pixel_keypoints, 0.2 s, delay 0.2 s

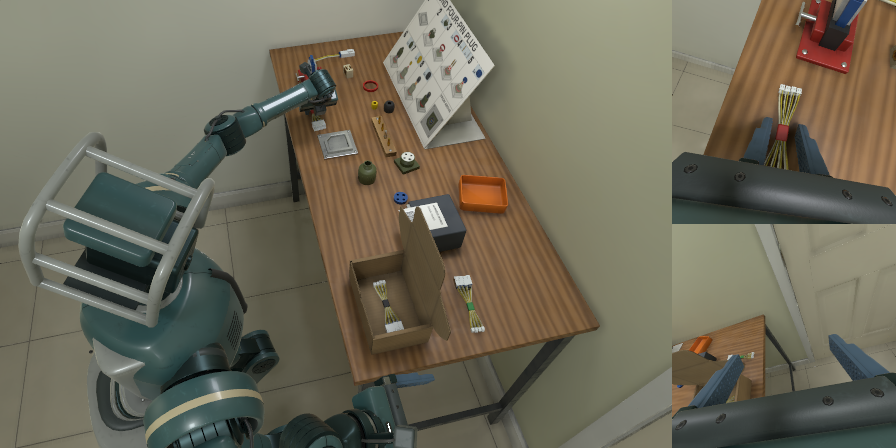R 144 280 723, 83 7 55, 24 85 -47, 110. L -69 -352 1572, -15 10 98, 96 -23 17, 31. Base. Camera 1867, 0 -60 -80

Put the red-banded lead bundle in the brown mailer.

R533813500 L481307500482326499472329502 B500500500
